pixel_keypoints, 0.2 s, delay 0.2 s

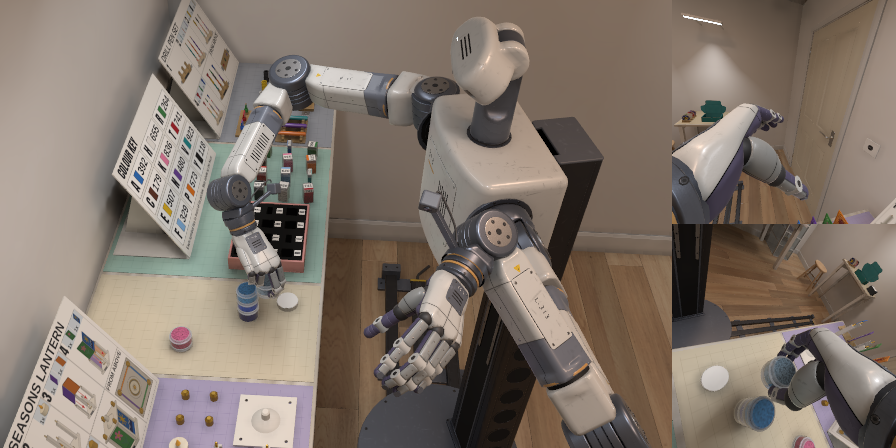R -152 128 1676, -4 72 69, 63 55 -55, 42, tips 15 18 124, 24 75 126, 7 75 126, -10 42 56, -22 41 51. L 54 162 983, -78 62 12, -10 -31 95, 96, tips 15 12 123, 21 -106 124, 4 -106 125, -13 -107 122, -28 -104 102. Base. Camera 2192, 3 -73 -69

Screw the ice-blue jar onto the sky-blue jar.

R413513512405570501426573521t503535489i498481495m500482494r499501499l500500500 L615604500 B500500500
